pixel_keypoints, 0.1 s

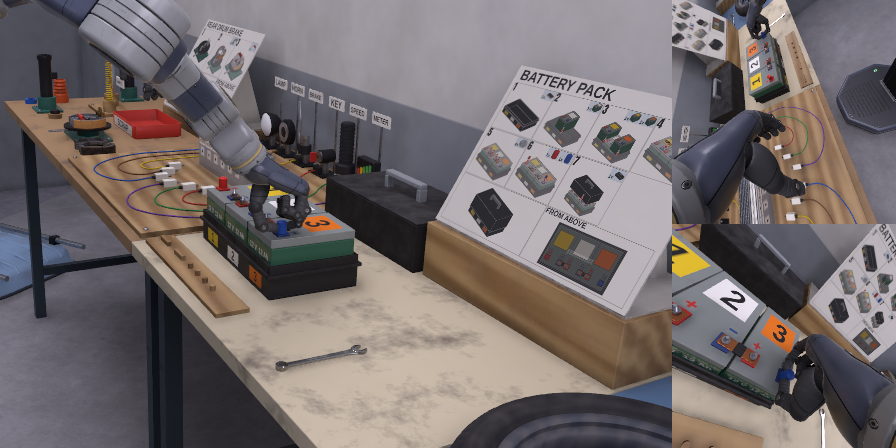R -86 16 1274, 0 96 29, 91 -12 40, 3, tips 15 34 106, 19 59 108, 7 45 63, -10 43 56, -22 42 51. L -411 -288 1642, -24 84 48, -68 -50 54, 85, tips 15 3 124, 21 -97 125, 4 -97 125, -12 -98 122, -27 -94 107. Base. Camera 534, 6 -94 -32

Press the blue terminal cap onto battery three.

R445408500441519501452517499t505517492i503481489m500500500r500500500l500500500 L309207500288274501316307499t500500499i500500500m500500500r500500500l499497499 B500500500
